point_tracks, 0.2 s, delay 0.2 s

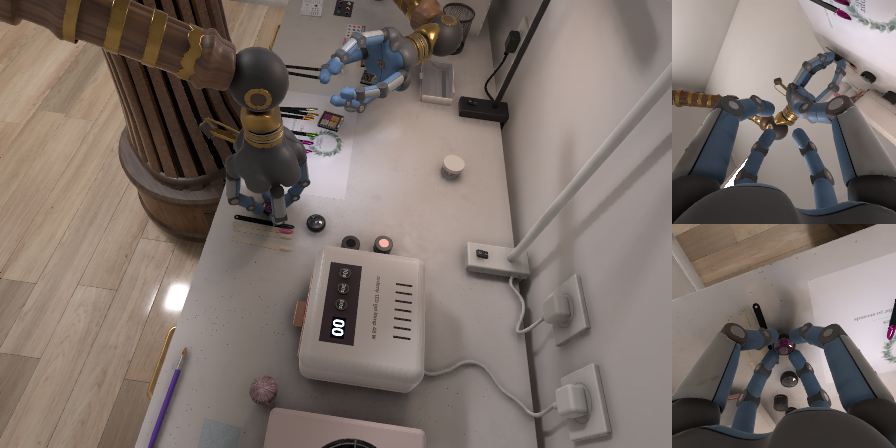R -122 -38 805, -6 54 84, 93 -26 24, 29, tips 0 -25 179, 24 -1 178, 0 24 179, -25 0 178. L 4 -264 806, -79 48 -37, 4 65 76, 44, tips 0 31 179, 32 0 179, 0 -32 178, -32 0 179. Camera 1442, 7 -54 -84
0: (265.8, 160.1, 0.705)
1: (257.6, 205.9, 0.799)
2: (283.0, 199.3, 0.811)
3: (0.000, -0.025, 0.179)
4: (0.024, -0.001, 0.178)
5: (0.000, 0.024, 0.179)
6: (-0.025, 0.000, 0.178)
10: (384.9, 61.2, 0.850)
11: (337.7, 97.8, 0.830)
12: (336.5, 67.5, 0.781)
13: (0.000, 0.031, 0.179)
14: (0.032, 0.000, 0.179)
15: (0.000, -0.032, 0.178)
16: (-0.032, 0.000, 0.179)

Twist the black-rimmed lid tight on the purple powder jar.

0: (265.6, 158.2, 0.701)
1: (261.2, 203.4, 0.797)
2: (279.0, 198.9, 0.805)
3: (0.000, -0.020, 0.176)
4: (0.016, 0.000, 0.175)
5: (0.000, 0.015, 0.175)
6: (-0.016, 0.000, 0.175)
10: (385.0, 61.2, 0.850)
11: (337.7, 98.0, 0.830)
12: (336.5, 67.4, 0.781)
15: (0.000, -0.032, 0.179)
